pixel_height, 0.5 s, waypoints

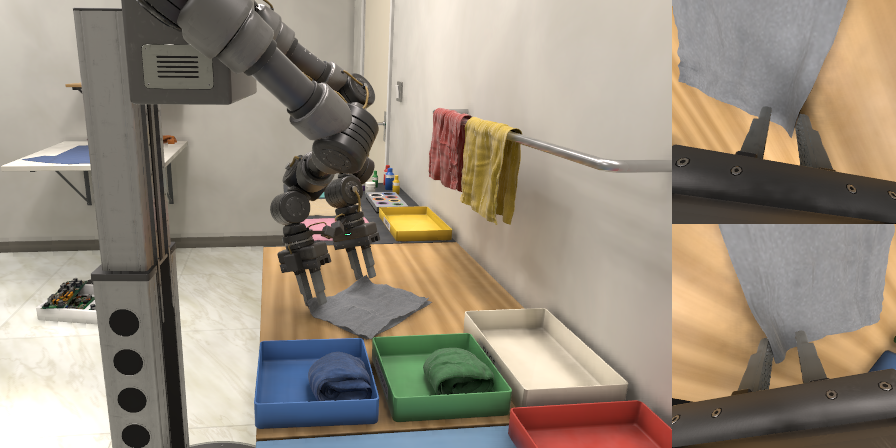R -41 503 1144, 27 94 -20, 76 -34 -56, 28. L 77 503 1304, 27 94 -20, -75 33 57, 30. Base. Camera 537, 0 28 96, 100 -1 0

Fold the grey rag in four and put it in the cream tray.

R322285070507483509507 L360259069505483510507 B500500500
